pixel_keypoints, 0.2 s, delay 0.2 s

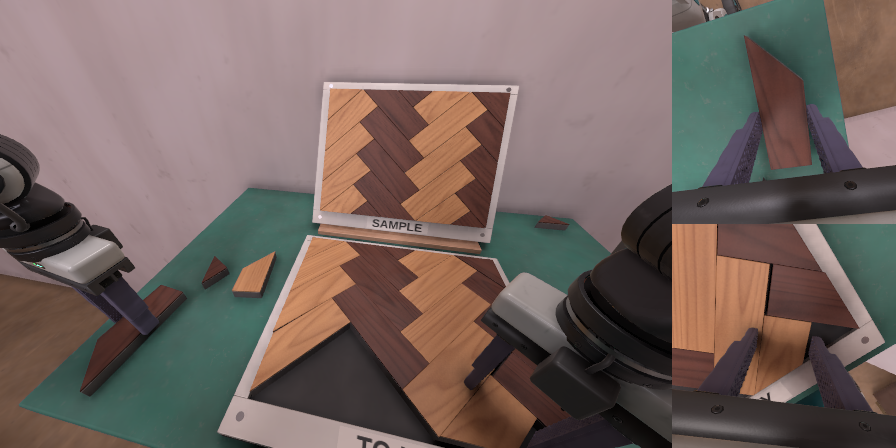R 199 215 263, 0 80 60, 56 50 -66, 62. L -333 154 366, 0 80 61, -95 -18 25, 53. Base. Camera 374, 0 -80 -60

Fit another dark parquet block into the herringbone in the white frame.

R737702477638721479710825487 L243558484280626484309642490 B500500500
